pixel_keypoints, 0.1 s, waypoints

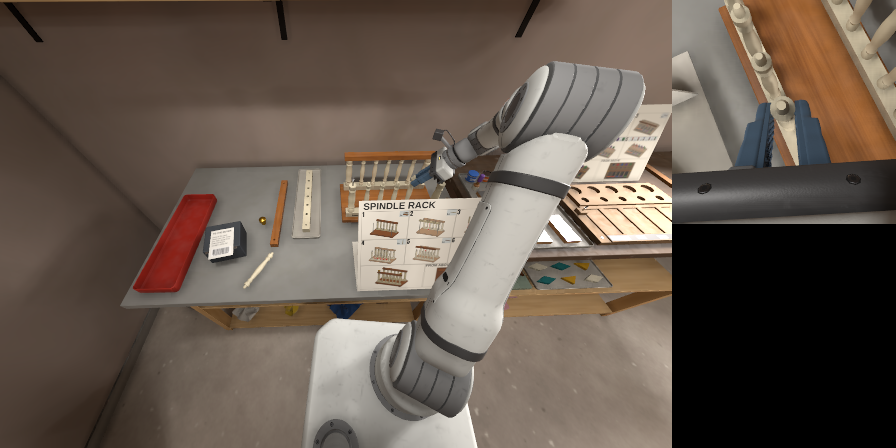R 270 -148 761, -57 35 74, 31 -75 59, 16. Base. Camera 707, 0 -62 -79

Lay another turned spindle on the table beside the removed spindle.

R613360397581410415581404405
